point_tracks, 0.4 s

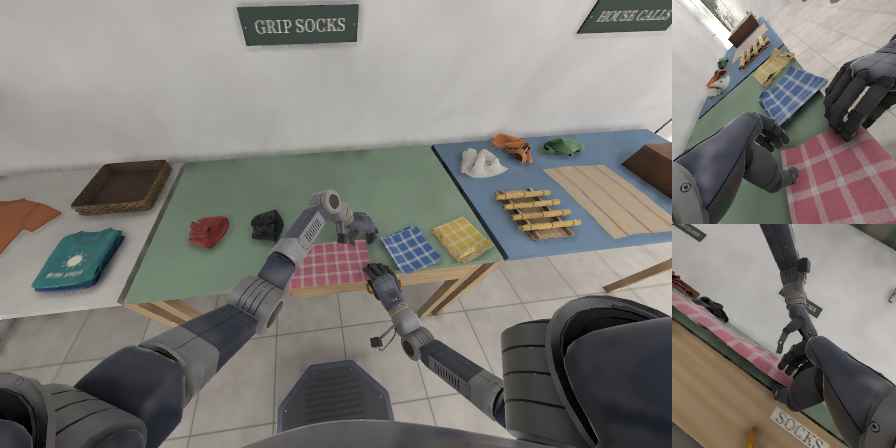R 108 172 746, -34 -22 92, -24 -92 -31, 23, tips 15 31 124, 21 70 125, 4 68 126, -13 65 122, -28 66 109. L 89 61 779, 3 61 79, -98 18 -10, 39, tips 15 -20 124, 21 -74 125, 4 -74 125, -12 -75 122, -27 -77 109. Base. Camera 1491, 0 -61 -79
0: (387.1, 292.8, 0.636)
1: (368.5, 280.2, 0.753)
2: (366.0, 269.2, 0.740)
3: (0.015, 0.031, 0.124)
4: (0.021, 0.070, 0.125)
5: (0.004, 0.068, 0.126)
6: (-0.013, 0.065, 0.122)
7: (-0.028, 0.066, 0.109)
10: (363.0, 218.9, 0.685)
11: (352.3, 242.1, 0.776)
12: (368.7, 239.0, 0.783)
13: (0.015, -0.020, 0.124)
14: (0.021, -0.074, 0.125)
15: (0.004, -0.074, 0.125)
16: (-0.012, -0.075, 0.122)
17: (-0.027, -0.077, 0.109)
base: (0.000, 0.000, 0.000)

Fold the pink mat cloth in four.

0: (386.4, 288.4, 0.630)
1: (368.6, 279.1, 0.747)
2: (365.7, 268.7, 0.739)
3: (0.015, 0.030, 0.125)
4: (0.021, 0.065, 0.125)
5: (0.004, 0.064, 0.125)
6: (-0.013, 0.064, 0.122)
10: (364.7, 220.5, 0.691)
11: (354.0, 243.3, 0.783)
12: (370.2, 240.2, 0.789)
14: (0.022, -0.074, 0.125)
